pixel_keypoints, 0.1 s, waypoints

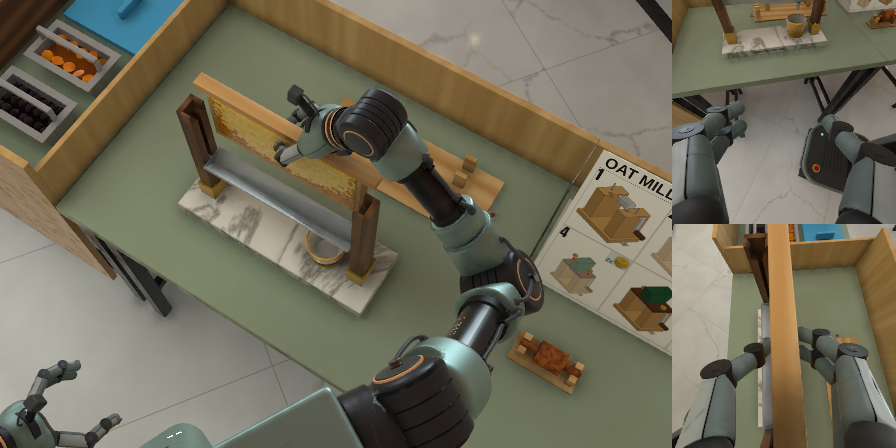R -75 -137 1188, -53 -3 85, 55 -77 32, 21, tips 0 -19 145, 12 19 147, -12 19 147. L -378 264 1160, 54 -27 80, 70 67 -25, 86, tips 0 52 145, 12 -51 147, -12 -50 147. Base. Camera 1365, 0 -40 -92

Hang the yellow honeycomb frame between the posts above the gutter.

R480385490434400492444381488t500526487i500478491m500481492 L187812500277794499233717500t500500500i500500500m500500500 B500500500
